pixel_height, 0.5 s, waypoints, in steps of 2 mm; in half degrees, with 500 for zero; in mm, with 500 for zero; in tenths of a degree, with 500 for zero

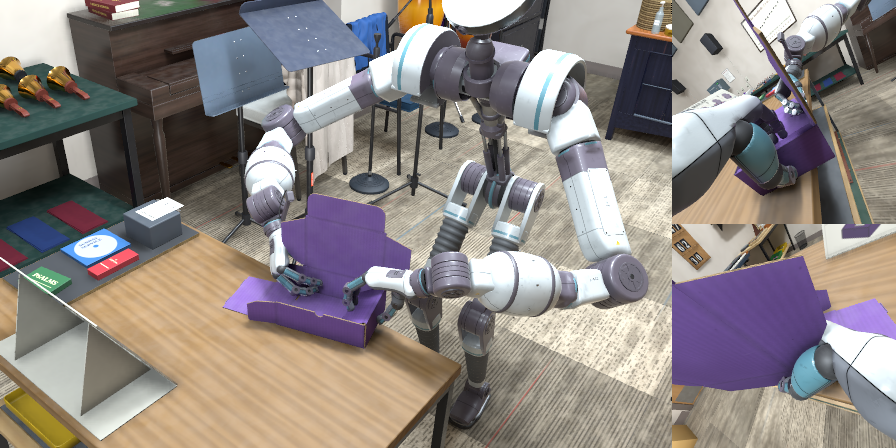R -28 1004 1358, 82 52 -25, -45 30 -84, 0, tips 16 45 153, 29 58 152, 6 68 153. L 101 991 1236, -33 94 12, 87 35 -35, 55, tips 21 -22 153, 30 -97 154, 6 -98 155. Base. Camera 1841, 1 52 85, 100 -2 0

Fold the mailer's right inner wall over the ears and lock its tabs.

R316284414500500500500t509528490i500489495m500495498 L369313419493500482489t501495500i500505500m500505499 B500500500
